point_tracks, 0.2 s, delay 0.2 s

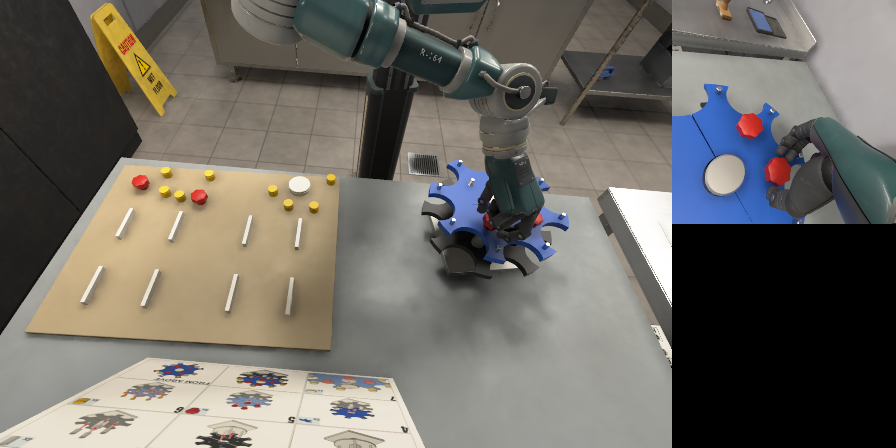R 281 -9 584, -9 53 85, 52 75 -41, 39, tips 14 19 124, 24 73 125, 6 73 125, -10 41 61, -22 40 56. Base. Camera 611, 4 -59 -81
0: (534.7, 173.7, 0.483)
1: (482.4, 206.0, 0.597)
2: (506.5, 230.9, 0.572)
3: (0.014, 0.019, 0.124)
4: (0.024, 0.073, 0.125)
5: (0.006, 0.073, 0.125)
6: (-0.010, 0.041, 0.061)
7: (-0.022, 0.040, 0.056)
base: (0.000, 0.000, 0.000)

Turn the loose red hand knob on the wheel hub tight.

0: (537.2, 171.2, 0.486)
1: (478.6, 212.3, 0.587)
2: (511.2, 224.2, 0.581)
5: (0.006, 0.074, 0.125)
6: (-0.010, 0.041, 0.064)
7: (-0.022, 0.040, 0.058)
